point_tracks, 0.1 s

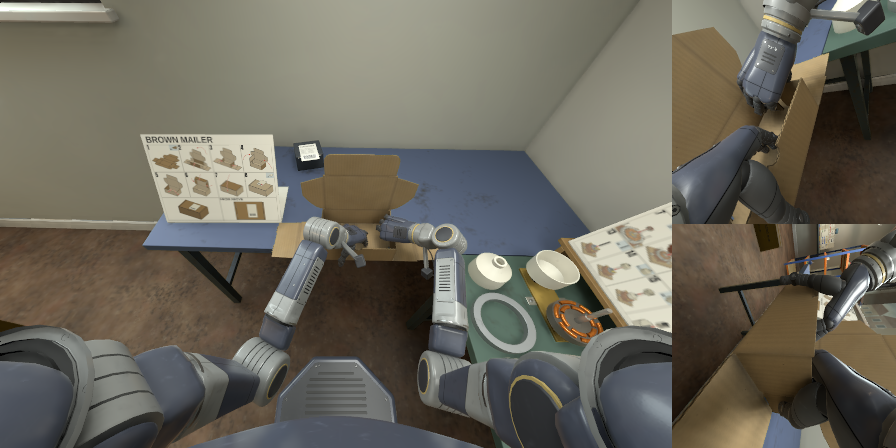R 176 23 770, 3 -11 99, -100 -9 2, 0, tips 6 37 123, 20 49 125, 5 50 123, -13 50 123, -30 50 110. L 55 94 730, -2 61 79, -72 54 -44, 96, tips 16 8 123, 21 -104 125, 4 -107 125, -13 -107 122, -28 -104 102. Base. Head 0 53. Camera 1433, 0 -61 -79
0: (394.1, 235.5, 0.651)
1: (389.0, 229.9, 0.770)
2: (383.2, 229.3, 0.770)
3: (0.006, 0.037, 0.123)
4: (0.020, 0.049, 0.125)
5: (0.005, 0.050, 0.123)
6: (-0.013, 0.050, 0.123)
7: (-0.030, 0.050, 0.110)
10: (355.3, 230.4, 0.635)
11: (339.3, 263.0, 0.705)
12: (363.7, 241.7, 0.756)
13: (0.016, 0.008, 0.123)
14: (0.021, -0.104, 0.125)
15: (0.004, -0.107, 0.125)
16: (-0.013, -0.107, 0.122)
17: (-0.028, -0.104, 0.102)
base: (0.000, 0.000, 0.000)
head: (0.001, 0.918)

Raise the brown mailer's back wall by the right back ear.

0: (392.3, 237.2, 0.670)
1: (387.5, 232.6, 0.789)
2: (381.8, 232.1, 0.789)
3: (0.016, 0.056, 0.118)
4: (0.020, 0.039, 0.121)
5: (0.005, 0.049, 0.123)
6: (-0.013, 0.046, 0.121)
7: (-0.027, 0.048, 0.109)
10: (354.7, 232.1, 0.648)
11: (339.4, 263.6, 0.715)
12: (361.0, 245.6, 0.764)
13: (0.015, 0.007, 0.123)
14: (0.021, -0.105, 0.125)
15: (0.005, -0.094, 0.127)
16: (-0.012, -0.106, 0.122)
